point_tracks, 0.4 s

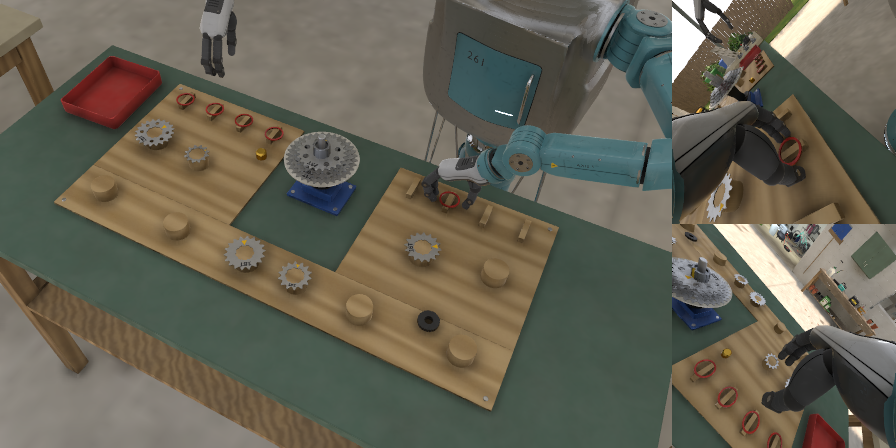R -229 -336 1238, -1 62 79, -30 75 -59, 56, tips 15 11 124, 24 82 125, 6 82 125. L 234 -53 1239, -3 61 79, 92 32 -22, 51, tips 15 -14 125, 24 -80 126, 6 -80 125. Base. Camera 960, 2 -62 -79
0: (214.8, 6.4, 1.143)
1: (230.7, 48.4, 1.260)
2: (215.5, 70.2, 1.215)
3: (0.015, 0.011, 0.124)
4: (0.024, 0.082, 0.125)
5: (0.006, 0.082, 0.125)
10: (460.7, 156.2, 1.144)
11: (466.1, 202.7, 1.231)
12: (432.8, 191.8, 1.247)
13: (0.015, -0.014, 0.125)
14: (0.024, -0.080, 0.126)
15: (0.006, -0.080, 0.125)
base: (0.000, 0.000, 0.000)

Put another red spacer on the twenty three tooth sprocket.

5: (0.006, 0.083, 0.125)
10: (460.8, 156.1, 1.144)
11: (462.3, 201.3, 1.233)
12: (436.5, 192.9, 1.245)
13: (0.015, -0.023, 0.125)
14: (0.024, -0.073, 0.126)
15: (0.006, -0.073, 0.125)
